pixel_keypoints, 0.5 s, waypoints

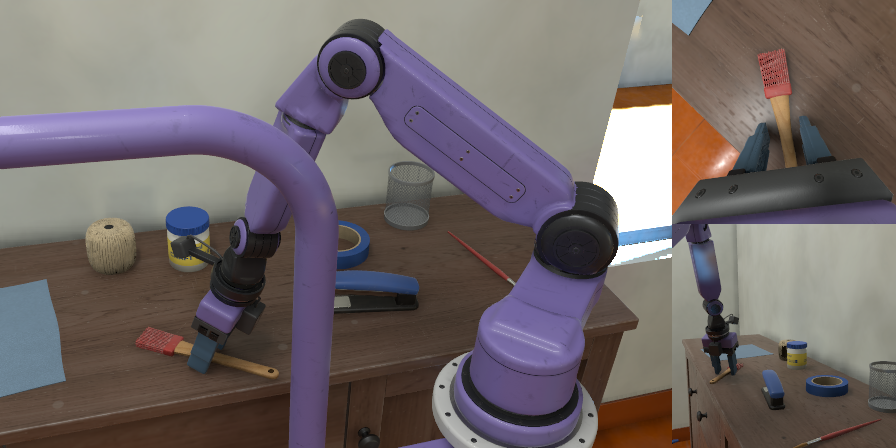R -177 174 1091, -36 73 58, 32 -49 81, 43. Camera 754, 5 -84 -53

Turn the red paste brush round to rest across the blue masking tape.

R397598500369694515376678485
